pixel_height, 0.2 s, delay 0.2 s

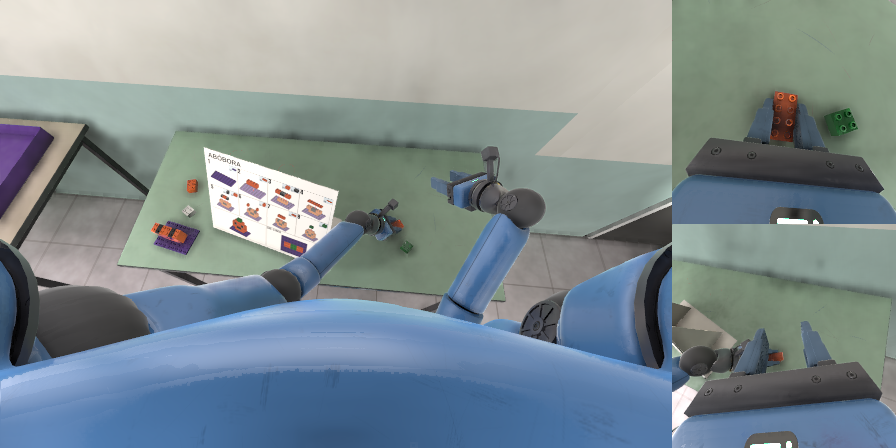R 283 593 395, -28 64 71, 93 0 37, 47. L 206 869 387, 64 72 28, 40 0 -92, 31. Base. Camera 891, 0 91 41, 100 0 0

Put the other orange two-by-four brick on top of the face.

R445179297500501500509 L394224026500500500469 B500500500
